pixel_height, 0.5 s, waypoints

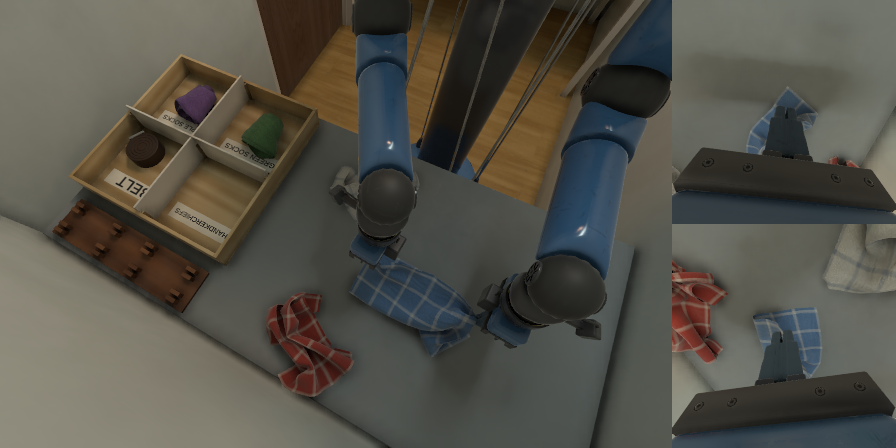R 41 623 183, -4 100 -7, 54 8 84, 2. L 239 623 61, -4 100 -8, -54 -9 -84, 2. Base. Camera 731, -4 93 37, 100 4 0

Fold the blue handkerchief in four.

R371244170491496506498 L503312167493496505499 B500500500
